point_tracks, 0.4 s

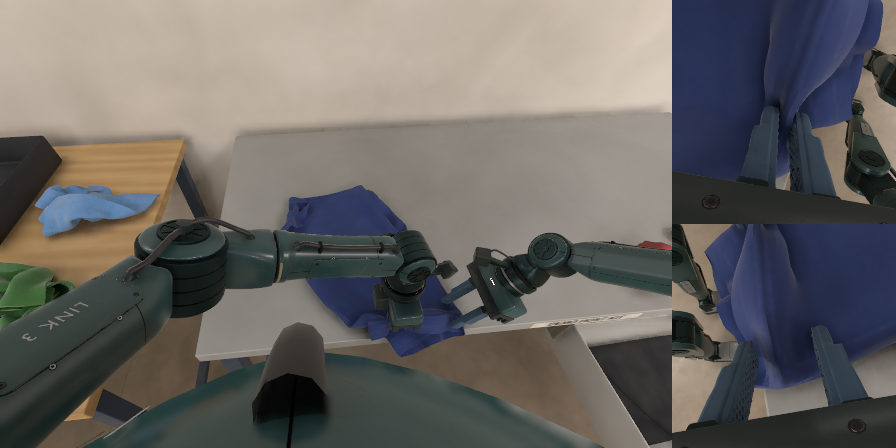R 232 172 639, -59 58 56, -11 -74 66, 42. L 113 186 629, 2 66 75, 10 74 -66, 10. Base. Head -6 49. Camera 802, 0 -66 -75
0: (505.8, 280.5, 0.572)
1: (457.8, 324.5, 0.619)
2: (446.9, 295.9, 0.660)
10: (401.0, 286.5, 0.539)
11: (394.4, 325.6, 0.619)
12: (391.0, 311.1, 0.639)
base: (0.000, 0.000, 0.000)
head: (-0.099, 0.849)

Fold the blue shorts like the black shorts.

0: (506.2, 280.4, 0.571)
1: (458.9, 326.4, 0.615)
2: (446.6, 294.0, 0.661)
10: (401.1, 286.4, 0.539)
11: (394.3, 324.4, 0.620)
12: (391.4, 312.1, 0.637)
